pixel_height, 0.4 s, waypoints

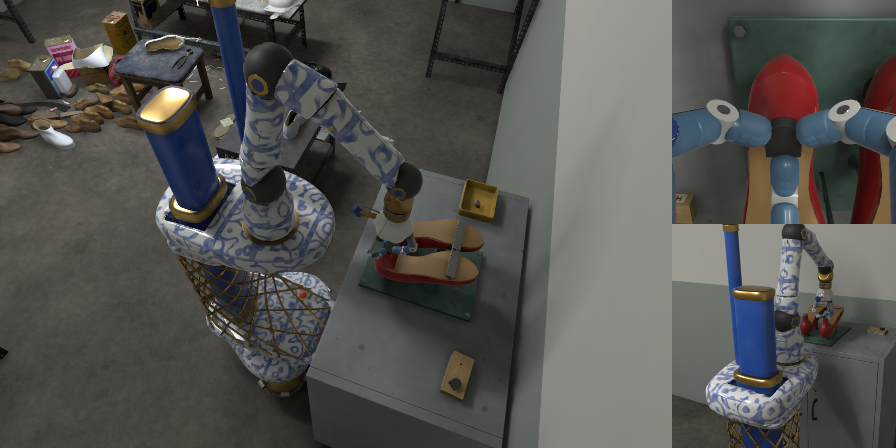R 145 859 555, -1 100 0, 76 0 65, 18, tips 0 -17 131, 14 9 132, -14 9 132. Base. Camera 986, 2 81 59, 100 -2 0

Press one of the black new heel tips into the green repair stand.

R386252113501501500485t500514491i480488483m519488484 B500500499
